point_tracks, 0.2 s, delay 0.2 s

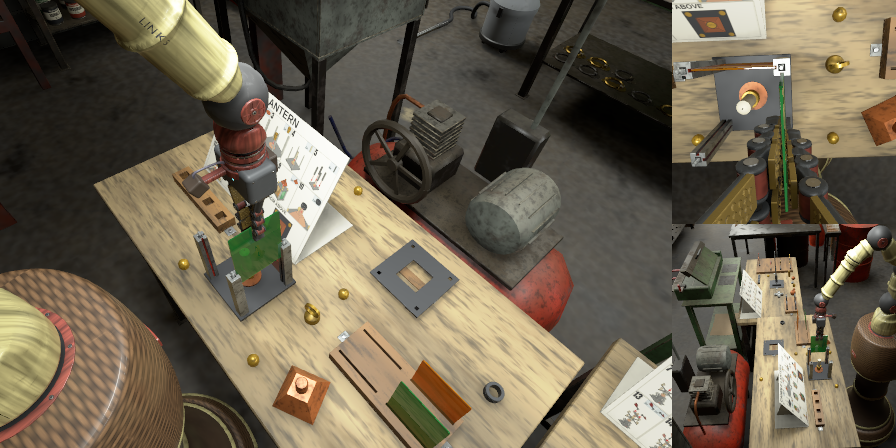R -143 10 737, -6 61 79, 66 62 -42, 2. Camera 863, 6 -61 -79
0: (247.3, 182.0, 0.643)
1: (250.7, 224.6, 0.742)
2: (258.0, 232.4, 0.733)

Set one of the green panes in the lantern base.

0: (253.5, 215.5, 0.710)
1: (256.0, 250.9, 0.809)
2: (262.0, 257.6, 0.800)
